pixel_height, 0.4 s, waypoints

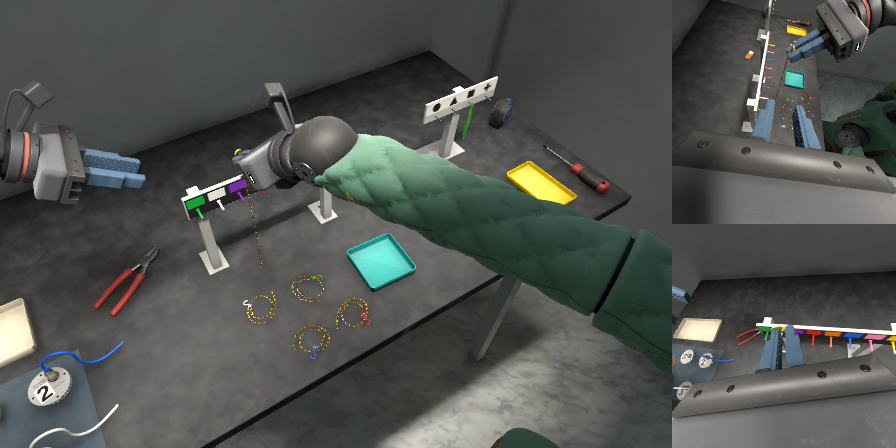R -144 515 570, -63 55 55, 66 0 75, 7. L -292 480 503, 75 56 37, 45 -1 -89, 26. Camera 845, 0 76 65, 100 0 0

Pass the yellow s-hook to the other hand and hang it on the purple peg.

R250192247498528497498 L130171364499497502500
